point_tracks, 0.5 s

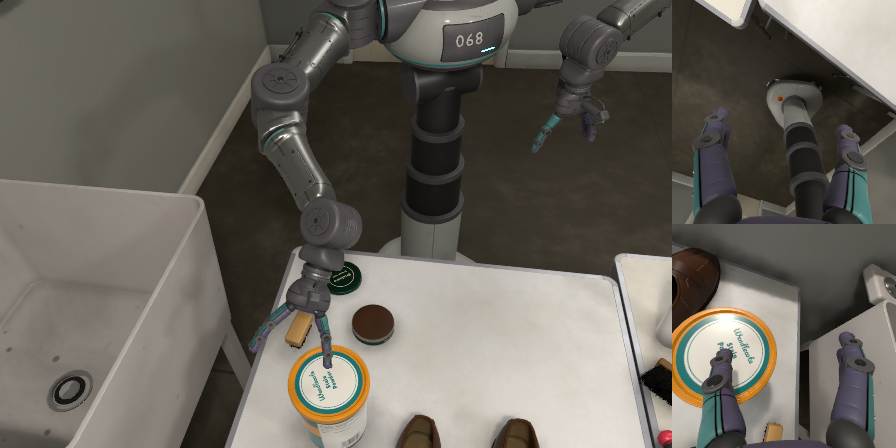R -57 165 668, -30 95 3, -94 -28 -20, 83, tips 0 -50 96, 8 49 97, -8 50 97. L 377 -139 866, 8 70 71, -96 24 -13, 83, tips 0 50 96, 8 -49 97, -8 -49 97. Camera 766, -8 -70 -71
0: (318.5, 262.1, 0.664)
1: (328.8, 360.3, 0.678)
2: (252.1, 341.4, 0.658)
3: (0.000, -0.050, 0.096)
4: (0.008, 0.049, 0.097)
5: (-0.008, 0.050, 0.097)
10: (579.8, 74.5, 0.781)
11: (533.3, 146.5, 0.860)
12: (589.1, 132.8, 0.873)
13: (0.000, 0.050, 0.096)
14: (0.008, -0.049, 0.097)
15: (-0.008, -0.049, 0.097)

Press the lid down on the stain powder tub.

0: (315.3, 268.8, 0.658)
1: (328.0, 366.8, 0.675)
2: (250.4, 348.2, 0.661)
3: (0.000, -0.049, 0.096)
5: (-0.008, 0.049, 0.097)
10: (579.8, 74.5, 0.782)
11: (533.3, 146.5, 0.860)
12: (589.2, 132.8, 0.873)
